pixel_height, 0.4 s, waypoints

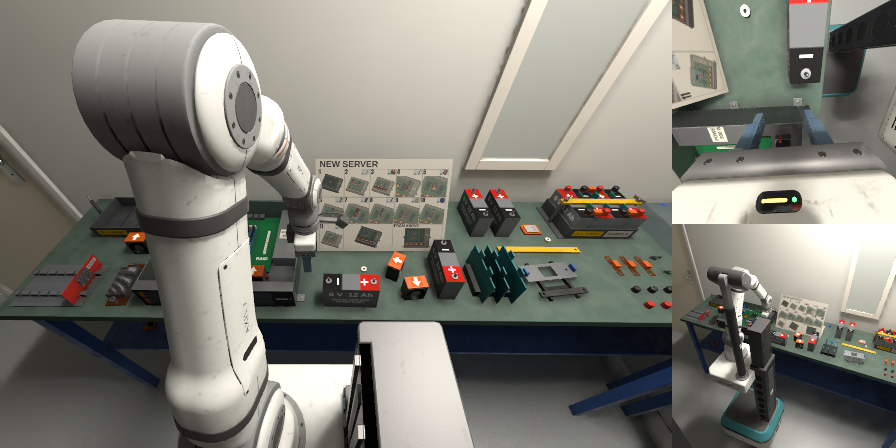R -73 589 449, -1 100 0, 3 0 -100, 56. Base. Head -90 46. Camera 737, 0 72 70, 100 0 0

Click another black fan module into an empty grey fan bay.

R364260147500496499500 B500500500
